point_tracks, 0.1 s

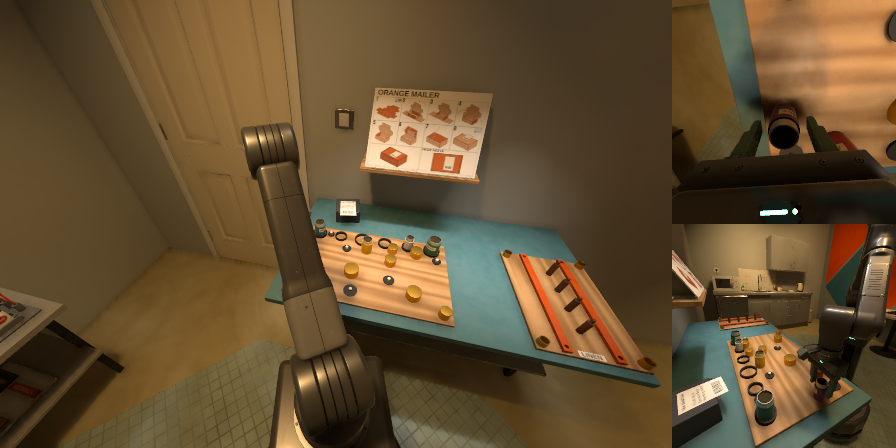R -140 122 983, 0 77 64, 97 15 -18, 63. Base. Camera 1540, 0 -76 -65
0: (297.5, 231.0, 0.906)
1: (290.8, 251.3, 0.990)
2: (310.3, 254.9, 0.975)
base: (0.000, 0.000, 0.000)

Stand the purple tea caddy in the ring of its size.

0: (297.4, 230.9, 0.906)
1: (295.4, 252.0, 0.987)
2: (305.5, 253.9, 0.979)
